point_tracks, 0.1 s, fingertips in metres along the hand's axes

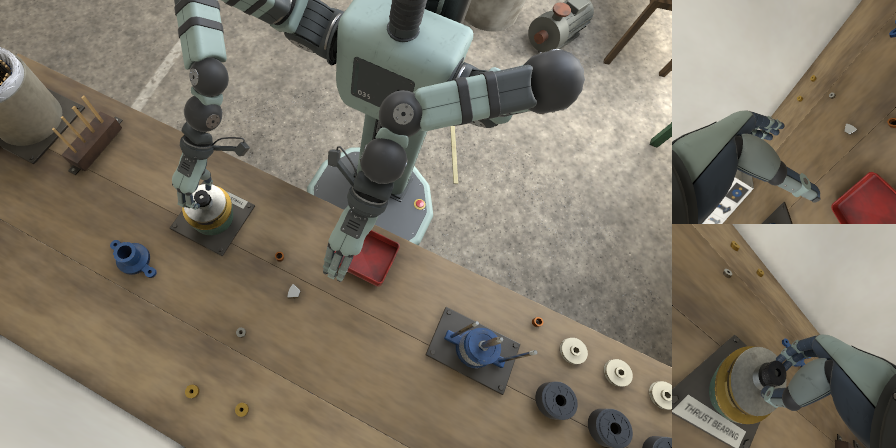R -299 -63 964, -2 38 92, -53 78 -34, 34, tips 13 15 104, 20 63 105, 6 62 105, -8 34 55. L 11 44 793, -3 38 92, 47 -81 35, 81, tips 13 10 103, 18 -89 104, 3 -89 105, -11 -90 102. Base. Camera 994, 3 -38 -92
0: (183.5, 167.1, 0.853)
1: (207.5, 185.1, 0.973)
2: (191.9, 203.7, 0.955)
3 thumb: (0.013, 0.015, 0.104)
4 index: (0.020, 0.063, 0.105)
5 middle: (0.006, 0.062, 0.105)
6 ring: (-0.008, 0.034, 0.055)
10: (343.9, 221.9, 0.682)
11: (353.5, 224.7, 0.811)
12: (327.7, 270.7, 0.776)
13 thumb: (0.013, 0.010, 0.103)
14 index: (0.018, -0.089, 0.104)
15 middle: (0.003, -0.089, 0.105)
16 ring: (-0.011, -0.090, 0.102)
base: (0.000, 0.000, 0.000)

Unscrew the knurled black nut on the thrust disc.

0: (183.9, 167.8, 0.854)
1: (209.4, 189.7, 0.970)
2: (190.4, 200.5, 0.959)
3 thumb: (0.013, 0.019, 0.104)
4 index: (0.020, 0.059, 0.105)
5 middle: (0.006, 0.057, 0.105)
6 ring: (-0.008, 0.034, 0.054)
10: (344.3, 222.4, 0.683)
11: (353.7, 225.1, 0.811)
12: (327.9, 271.1, 0.776)
